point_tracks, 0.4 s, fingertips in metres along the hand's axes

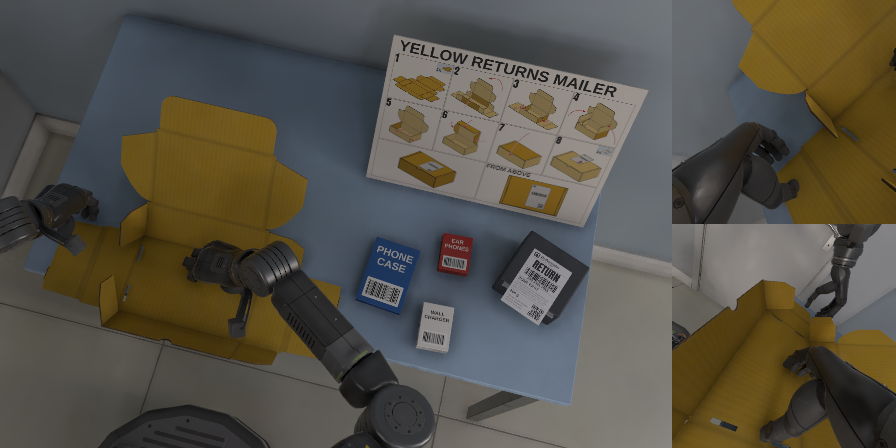R -208 110 1320, -1 31 95, -94 -32 9, 89, tips 16 -5 124, 21 98 125, 4 100 124, -13 99 122, -28 99 105. L -464 5 1330, -6 44 90, -36 83 -43, 36, tips 16 -21 124, 21 -73 125, 4 -73 125, -12 -73 122, -28 -75 110. Base. Camera 2082, 1 -32 -95
0: (210.4, 266.7, 1.206)
1: (248.3, 293.5, 1.315)
2: (192.3, 273.5, 1.325)
3 thumb: (0.016, -0.005, 0.124)
4 index: (0.021, 0.098, 0.125)
5 middle: (0.004, 0.100, 0.124)
6 ring: (-0.013, 0.099, 0.122)
7 little: (-0.028, 0.099, 0.105)
10: (63.1, 195.0, 1.223)
11: (73.2, 238.8, 1.318)
12: (88.9, 213.2, 1.343)
13 thumb: (0.016, -0.021, 0.124)
14 index: (0.021, -0.073, 0.125)
15 middle: (0.004, -0.073, 0.125)
16 ring: (-0.012, -0.073, 0.122)
17 little: (-0.028, -0.075, 0.110)
base: (0.000, 0.000, 0.000)

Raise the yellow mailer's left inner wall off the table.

0: (211.8, 268.7, 1.216)
1: (249.1, 295.3, 1.324)
2: (195.6, 276.5, 1.335)
3 thumb: (0.013, -0.003, 0.125)
5 middle: (0.003, 0.098, 0.126)
10: (50.5, 210.9, 1.199)
11: (67.9, 248.4, 1.303)
12: (87.7, 223.2, 1.318)
13 thumb: (0.015, -0.021, 0.124)
14 index: (0.021, -0.073, 0.126)
15 middle: (0.004, -0.072, 0.125)
17 little: (-0.027, -0.075, 0.110)
